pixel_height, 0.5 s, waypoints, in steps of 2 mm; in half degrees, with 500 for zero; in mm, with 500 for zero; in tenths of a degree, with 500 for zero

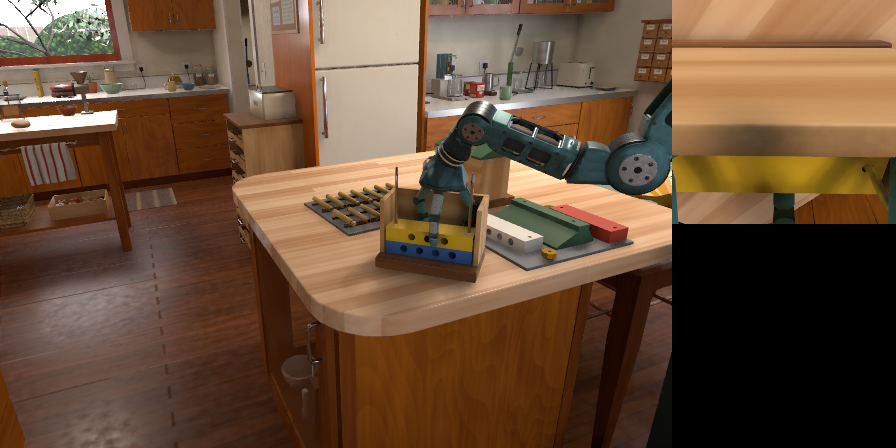R 208 390 938, -2 100 -1, 59 0 -81, 78, tips 0 -44 152, 37 21 152, -47 27 153. Base. Camera 1377, -1 37 93, 100 3 0

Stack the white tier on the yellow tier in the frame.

R440226496500500500530t500482500i517509501m489506500 B500500500
